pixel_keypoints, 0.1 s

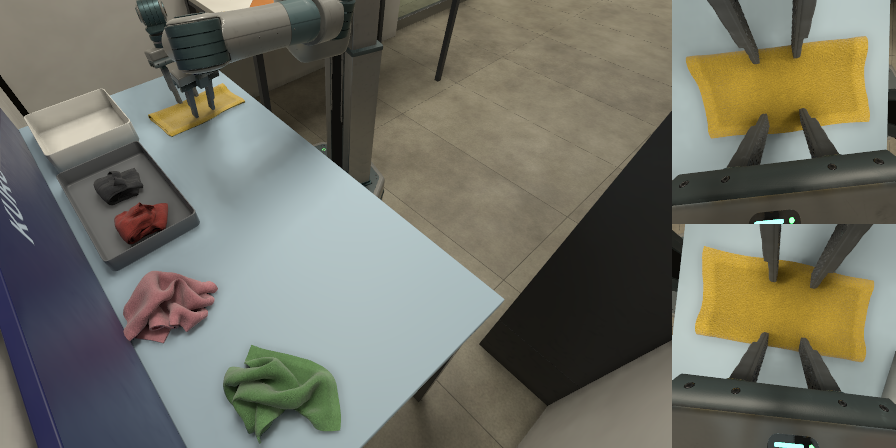R -509 -437 1276, 14 73 67, -71 54 -45, 51. L -436 -377 1228, -14 48 87, 71 -56 43, 51. Base. Camera 765, 0 -62 -79

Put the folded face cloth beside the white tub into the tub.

R338261508361309507343321508 L362289512378326511359340511 B500500500
